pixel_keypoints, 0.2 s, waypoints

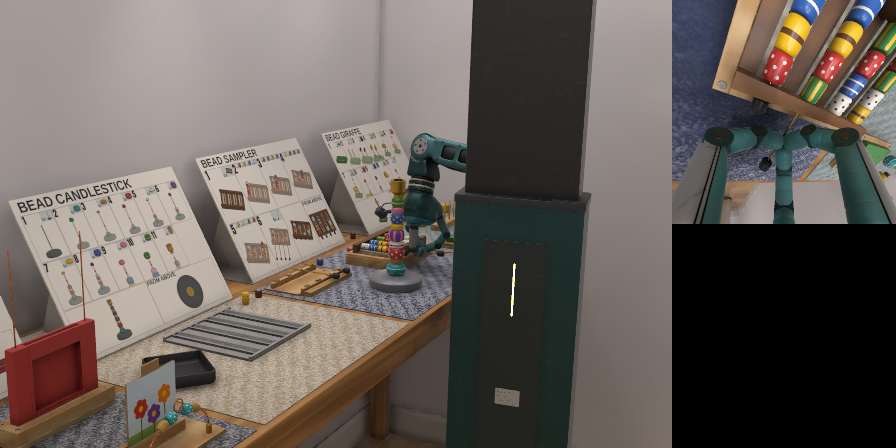R 209 65 2054, 14 85 50, 49 -50 71, 1, tips 0 -10 137, 7 4 136, -7 4 137. Base. Camera 560, 1 -97 -23

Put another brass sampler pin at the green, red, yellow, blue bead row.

R581474501585542502587537500t500504497i497497497m503496496 B501500500
